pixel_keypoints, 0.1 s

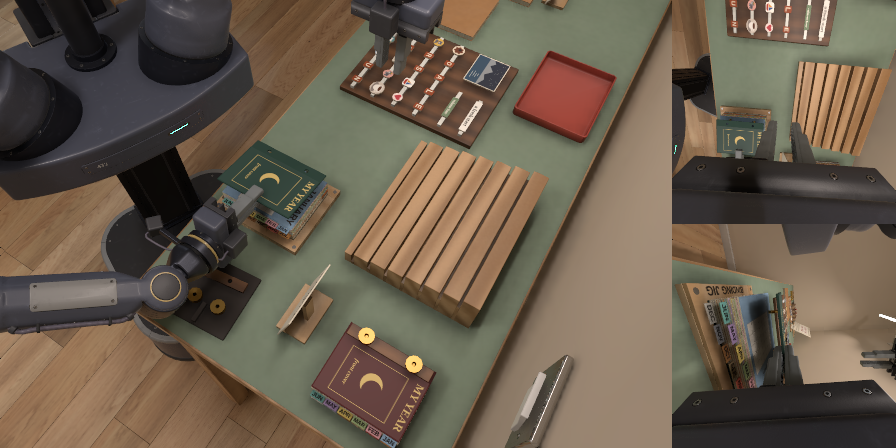R -135 -48 903, 53 -66 53, 6 -59 -80, 2. L 79 -235 778, 1 49 87, 85 46 -27, 18. Base. Camera 1654, -1 -49 -87

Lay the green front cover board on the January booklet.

R374529505420460503419451507 L561149500565263500542248500 B500500500
